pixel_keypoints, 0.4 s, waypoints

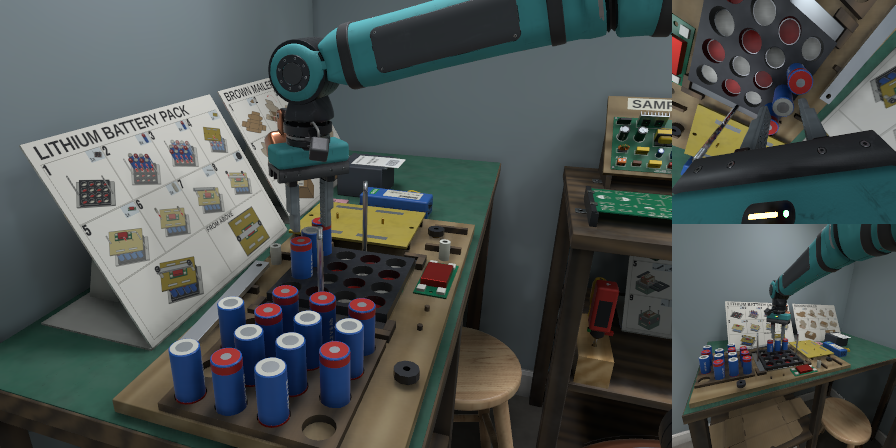R -39 -6 812, 1 93 38, -90 17 -40, 40. Camera 1217, -1 -92 -38

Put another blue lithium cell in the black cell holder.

R415388296
